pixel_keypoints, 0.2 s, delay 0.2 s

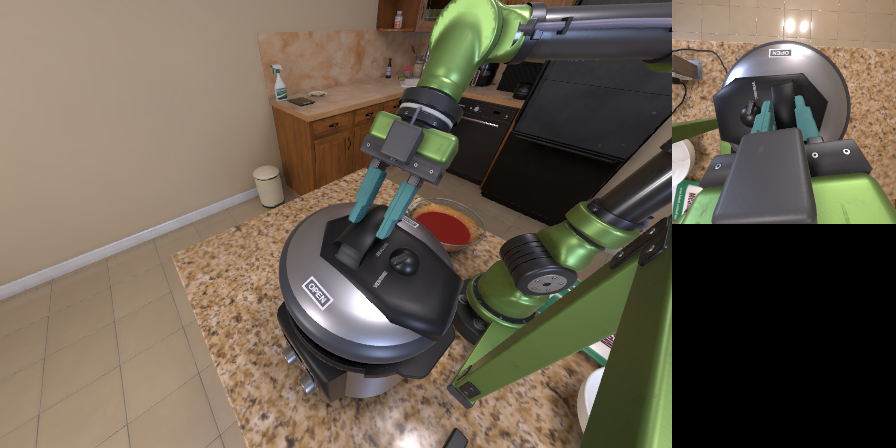R 47 -4 295, -40 87 29, -78 -49 38, 32. Camera 552, 0 -74 -68

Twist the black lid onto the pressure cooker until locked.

R577370533539505548527495507
